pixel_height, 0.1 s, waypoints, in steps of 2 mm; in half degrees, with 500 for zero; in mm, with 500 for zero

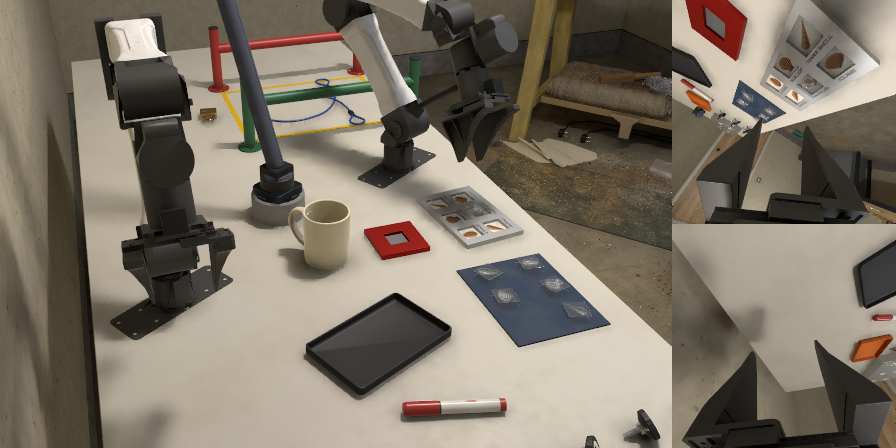R -192 553 729, 14 92 -36, 95 -2 31, 75. L 243 595 1184, 20 78 -60, 73 29 62, 53. Camera 1514, 0 53 85, 100 0 0

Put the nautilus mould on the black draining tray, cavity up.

L475163450506522474501
